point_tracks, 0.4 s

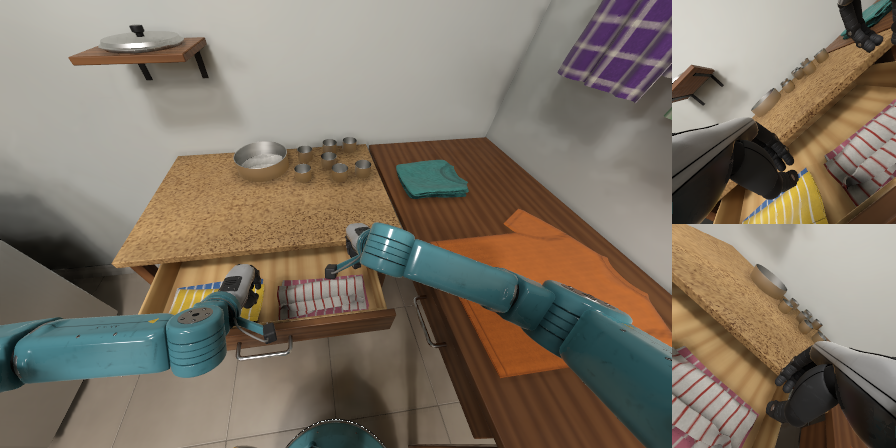R 43 80 569, -3 63 78, -12 -78 62, 23, tips 15 28 124, 21 66 126, 4 66 125. L -186 155 539, -1 48 88, 13 87 -47, 9, tips 16 -37 122, 21 -59 124, 4 -62 124. Base. Head 0 47. Camera 1307, 0 -68 -73
0: (358.1, 225.7, 0.475)
1: (354.6, 264.2, 0.555)
2: (351.5, 248.7, 0.582)
3: (0.015, 0.028, 0.124)
4: (0.021, 0.066, 0.126)
5: (0.004, 0.066, 0.125)
10: (234.7, 276.0, 0.433)
11: (253.5, 297.2, 0.532)
12: (254.0, 284.6, 0.545)
13: (0.016, -0.037, 0.122)
14: (0.021, -0.059, 0.124)
15: (0.004, -0.062, 0.124)
base: (0.000, 0.000, 0.000)
head: (0.000, 0.819)

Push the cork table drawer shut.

0: (358.5, 214.2, 0.462)
1: (355.5, 254.8, 0.544)
2: (352.3, 238.4, 0.571)
3: (0.015, 0.027, 0.124)
4: (0.021, 0.067, 0.126)
5: (0.004, 0.067, 0.125)
10: (209.2, 301.2, 0.404)
11: (233.7, 308.9, 0.512)
12: (234.0, 297.3, 0.521)
13: (0.016, -0.042, 0.122)
14: (0.021, -0.055, 0.123)
15: (0.004, -0.058, 0.124)
head: (0.000, 0.822)
